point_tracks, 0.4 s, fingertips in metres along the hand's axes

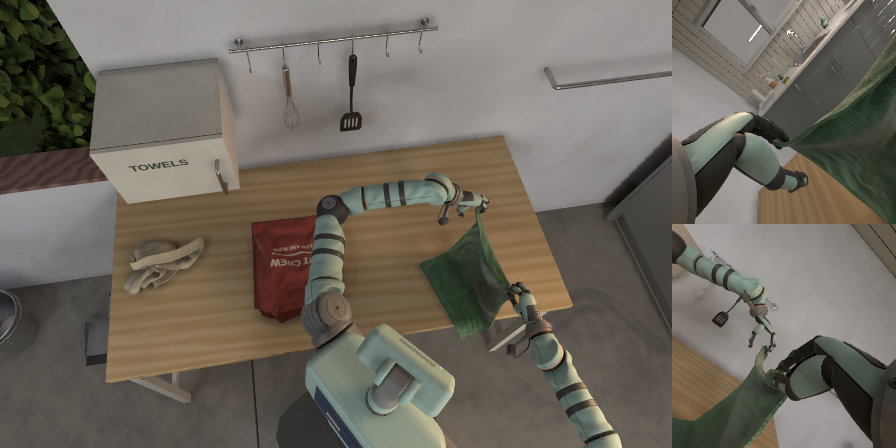R 476 186 1276, -21 -28 93, -1 -96 -29, 0, tips 14 37 102, 17 48 105, 2 44 103. L 407 -36 1397, 25 41 88, -96 25 16, 46, tips 13 -10 105, 18 -68 106, 3 -69 105. Base. Camera 2335, 0 -46 -89
0: (535.7, 311.1, 1.164)
1: (508.4, 294.2, 1.279)
2: (509.1, 287.6, 1.273)
3 thumb: (0.014, 0.037, 0.102)
4 index: (0.017, 0.048, 0.105)
5 middle: (0.002, 0.044, 0.103)
10: (471.0, 192.3, 1.292)
11: (459.8, 213.8, 1.402)
12: (481.8, 208.2, 1.392)
13 thumb: (0.013, -0.010, 0.105)
14 index: (0.018, -0.068, 0.106)
15 middle: (0.003, -0.069, 0.105)
base: (0.000, 0.000, 0.000)

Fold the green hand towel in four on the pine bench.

0: (535.1, 311.0, 1.163)
1: (507.9, 294.2, 1.278)
2: (508.5, 287.5, 1.273)
3 thumb: (0.018, 0.066, 0.084)
4 index: (0.016, 0.024, 0.092)
5 middle: (0.004, 0.038, 0.099)
10: (470.4, 192.2, 1.291)
11: (459.2, 213.7, 1.402)
12: (481.3, 208.2, 1.391)
14 index: (0.018, -0.069, 0.106)
15 middle: (0.004, -0.069, 0.105)
base: (0.004, -0.002, 0.000)
